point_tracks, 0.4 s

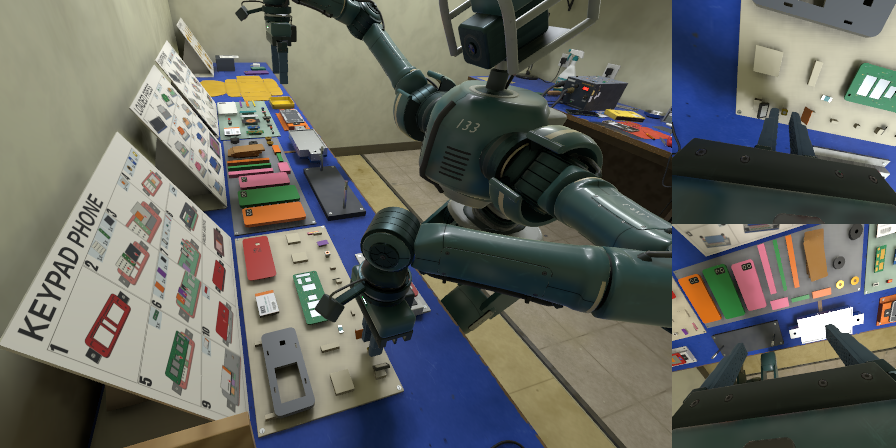R -151 -404 875, -5 80 59, -30 -58 76, 110. L 57 185 512, -4 80 60, -32 -58 75, 16. Base. Camera 480, 5 -80 -59
0: (276.5, 20.3, 0.804)
1: (283.1, 78.4, 0.826)
2: (275.1, 67.4, 0.925)
10: (381.0, 288.4, 0.440)
11: (366.9, 330.9, 0.525)
12: (376.0, 350.4, 0.498)
base: (0.000, 0.000, 0.000)

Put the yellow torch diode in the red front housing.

10: (379.0, 294.3, 0.447)
11: (365.5, 335.3, 0.533)
12: (374.2, 354.8, 0.505)
